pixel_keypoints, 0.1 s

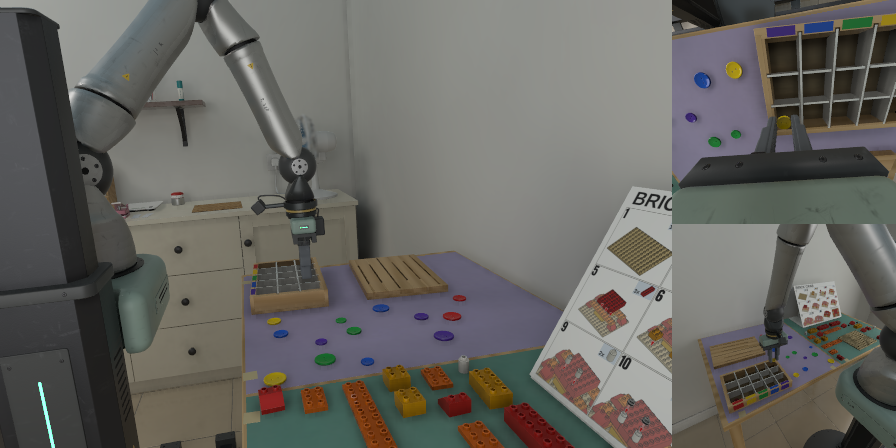R -64 99 971, 6 98 21, -14 -20 97, 20. Base. Camera 369, -6 -98 -21

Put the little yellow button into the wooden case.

R451482544456564547455558539 B500500500
